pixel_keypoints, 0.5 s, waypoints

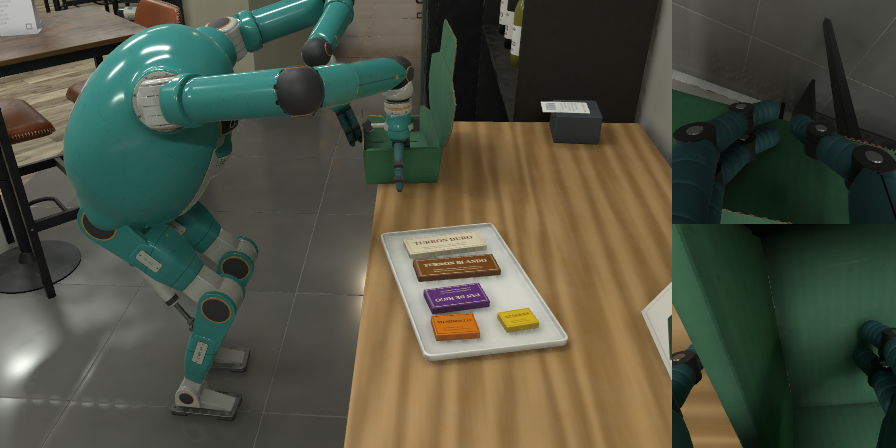R 149 -117 1558, 8 88 46, 13 -47 88, 110, tips 0 -64 145, 12 64 146, -12 62 147. L 46 -219 1718, 39 80 44, -20 -40 90, 7, tips 0 13 146, 12 -11 146, -12 -10 146. Base. Camera 1487, -3 -86 -50

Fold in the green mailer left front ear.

R562353503563443503565412500t500499500i500492502m500501499 L497286493514348494516353490t500501501i500500500m500492502 B500500500
